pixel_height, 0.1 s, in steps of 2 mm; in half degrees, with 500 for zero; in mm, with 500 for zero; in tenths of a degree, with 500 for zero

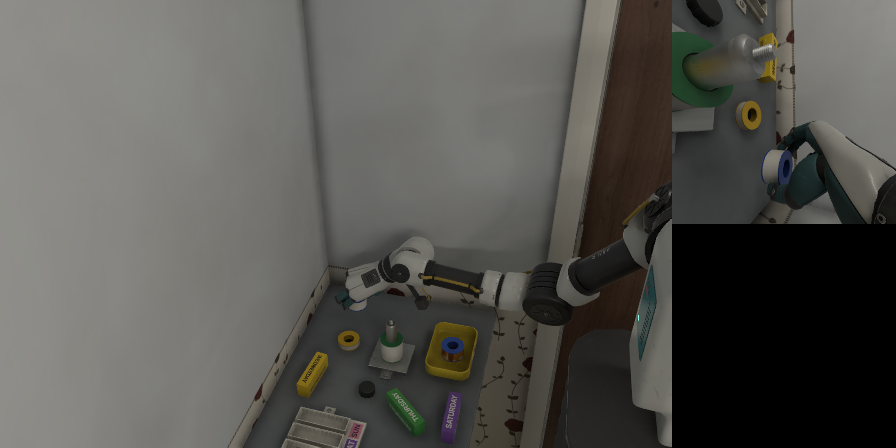R -24 1059 1199, -24 80 55, -92 0 -40, 45, tips 15 15 124, 24 75 125, 7 75 125, -10 42 56, -22 42 51. Base. Camera 1932, -4 57 82, 100 7 0

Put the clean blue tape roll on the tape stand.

R360288462501502500485t502529493i499487497m499485496r500501500l501500500 B500500500
